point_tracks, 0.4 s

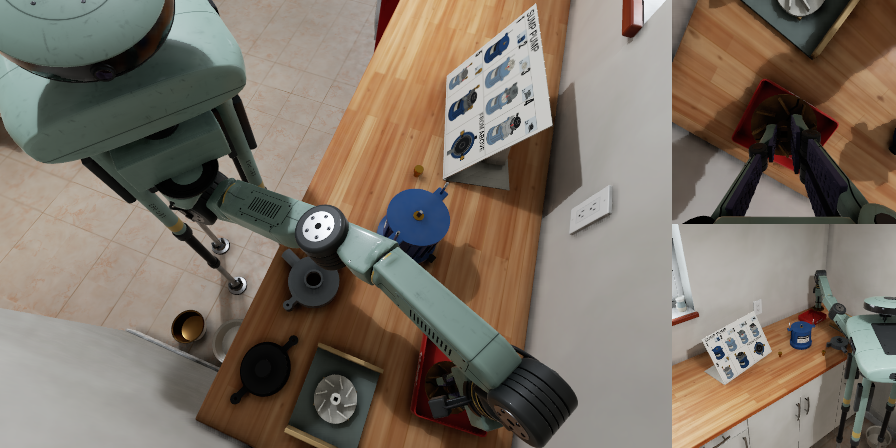R 217 302 594, -2 41 91, -25 -89 39, 16. Base. Camera 798, 2 -41 -91
0: (481.5, 391.6, 0.484)
1: (456.8, 397.8, 0.586)
2: (449.1, 376.4, 0.601)
base: (0.000, 0.000, 0.000)

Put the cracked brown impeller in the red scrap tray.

0: (486.5, 388.5, 0.524)
1: (462.0, 393.0, 0.627)
2: (456.0, 376.6, 0.639)
